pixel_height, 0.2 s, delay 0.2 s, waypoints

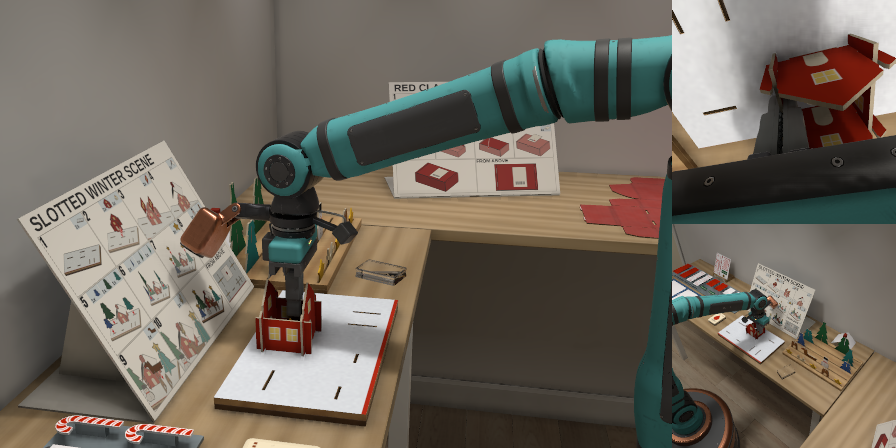R -63 491 1020, 0 100 -1, -20 -1 -98, 2. Base. Camera 548, 0 33 94, 100 0 0

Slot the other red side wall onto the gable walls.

R294305058501501499516 B500500500
